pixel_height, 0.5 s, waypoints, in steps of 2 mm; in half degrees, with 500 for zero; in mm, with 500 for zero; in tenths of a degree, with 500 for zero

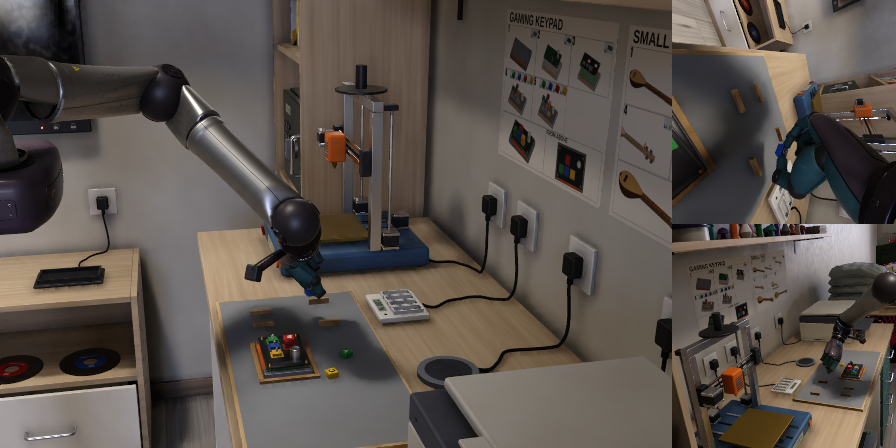R -38 585 1381, 45 85 26, -50 0 86, 6, tips 18 32 107, 18 60 108, 6 45 63, -10 43 56, -22 42 51. Base. Camera 1441, 0 31 95, 100 0 0

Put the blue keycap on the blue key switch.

R284319428500533501494t500505498i501493497m500500500r500500500l500500500 B500500500
